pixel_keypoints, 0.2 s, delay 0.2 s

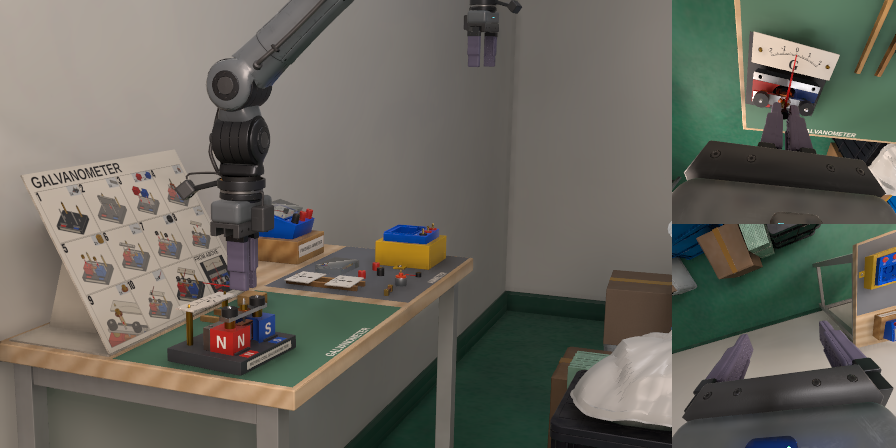R 362 -402 2348, -1 98 18, -50 15 -85, 94. L -137 83 1393, 0 98 18, 45 -16 88, 11. Base. Camera 452, 1 -98 -18

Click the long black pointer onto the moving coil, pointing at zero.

R645184500 L406471501410589498403593504 B500500500
